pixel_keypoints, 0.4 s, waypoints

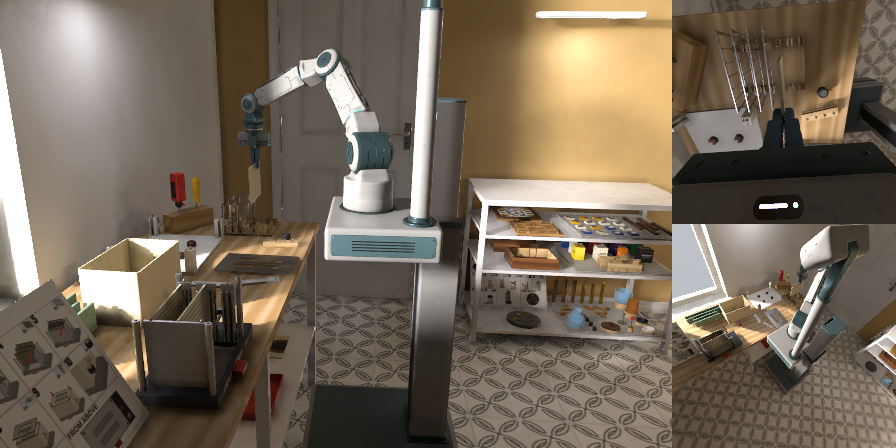R -299 -220 1961, -1 96 30, 100 3 -7, 3. Base. Camera 623, 1 -96 -29

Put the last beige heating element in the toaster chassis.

R415365423414417423417418423 B500500500
